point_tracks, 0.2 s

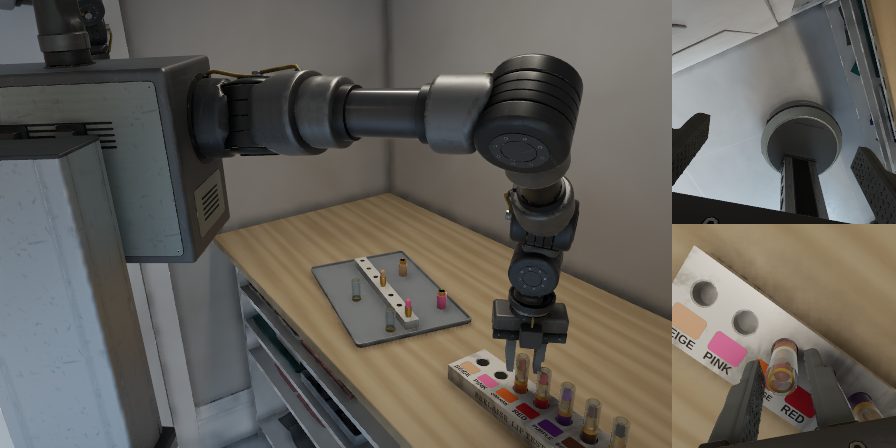R 318 237 937, 9 85 52, 98 3 -21, 32. L -565 -262 1364, 5 93 38, 99 -1 -12, 110. Camera 675, -5 -93 -38
0: (529.2, 308.5, 0.874)
1: (506.4, 361.4, 0.942)
2: (538.4, 364.0, 0.931)
10: (95.5, 66.8, 1.319)
11: (131.0, 116.1, 1.356)
12: (81.4, 117.8, 1.372)

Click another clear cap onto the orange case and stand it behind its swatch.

0: (529.3, 308.7, 0.874)
1: (506.6, 361.5, 0.943)
2: (538.6, 364.1, 0.932)
10: (95.6, 66.8, 1.319)
11: (131.2, 116.1, 1.356)
12: (81.5, 117.8, 1.372)
